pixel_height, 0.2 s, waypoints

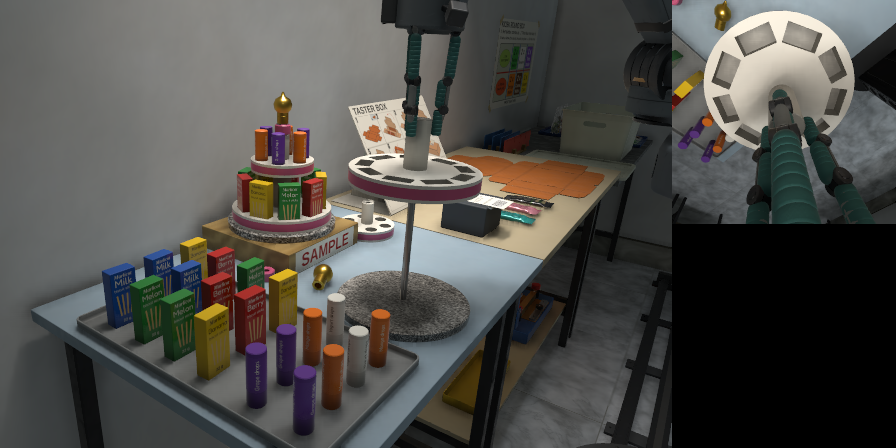R 134 131 816, -1 100 0, 57 1 82, 37. Base. Camera 447, 1 34 94, 100 -4 0

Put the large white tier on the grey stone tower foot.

R417142287500500500492
